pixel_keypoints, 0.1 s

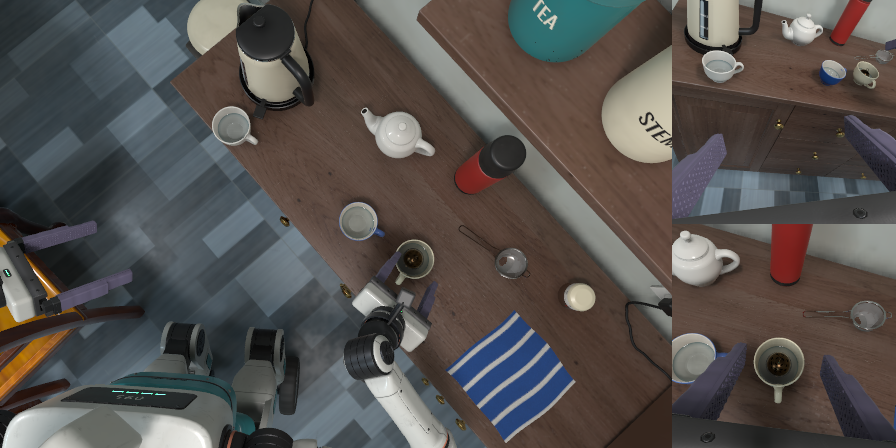R 150 97 942, 39 -40 83, 77 64 -6, 80. L -410 50 863, 70 -29 65, 66 60 -44, 128. Camera 1962, 0 -10 -100

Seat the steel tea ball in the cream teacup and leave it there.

R557625490551546492598605490 L197576500
